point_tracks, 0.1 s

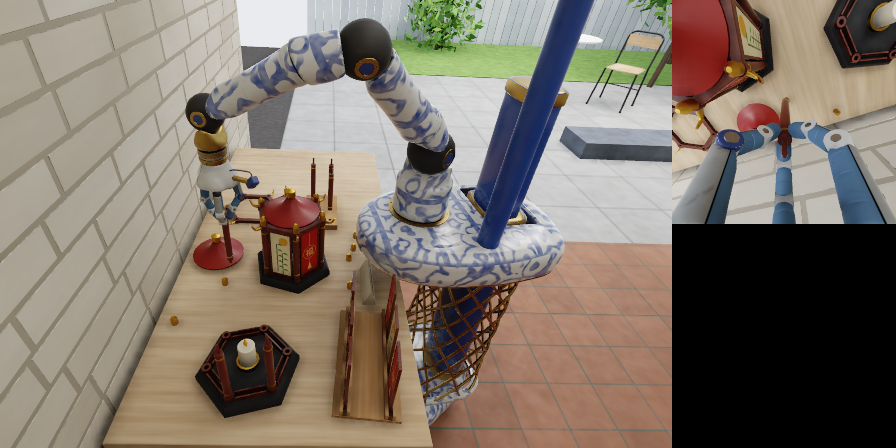R -263 -18 895, -4 79 61, -77 37 -52, 10, tips 0 -13 146, 12 7 146, -11 6 145. Base. Camera 765, 4 -80 -60
0: (215.2, 170.6, 0.822)
1: (229.0, 213.0, 0.903)
2: (217.1, 217.6, 0.887)
3: (0.000, -0.013, 0.146)
4: (0.012, 0.007, 0.146)
5: (-0.011, 0.006, 0.145)
base: (0.000, 0.000, 0.000)

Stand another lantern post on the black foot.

0: (210.7, 186.1, 0.780)
1: (223.3, 230.2, 0.857)
2: (215.0, 233.5, 0.847)
3: (0.000, -0.002, 0.140)
4: (-0.002, -0.001, 0.137)
5: (0.003, -0.002, 0.137)
